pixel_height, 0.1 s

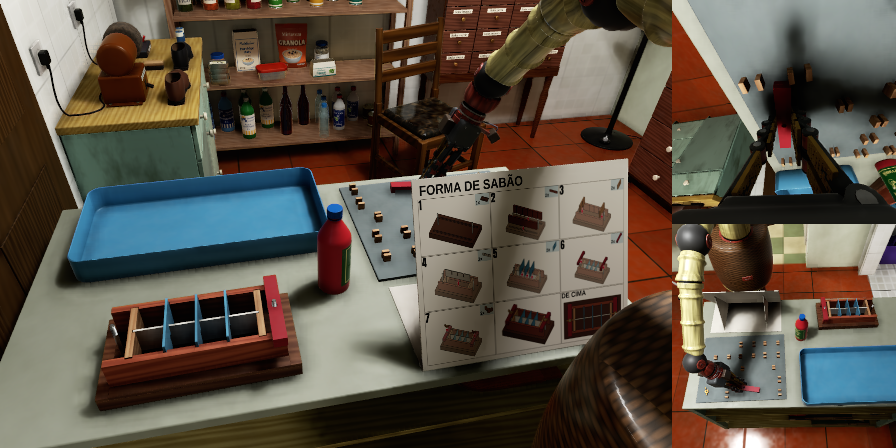R 234 638 1016, -41 91 -3, 6 0 -100, 21. Base. Camera 678, 1 61 79, 100 -1 0

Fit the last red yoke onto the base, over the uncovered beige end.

R427174053500500500479 B500500500
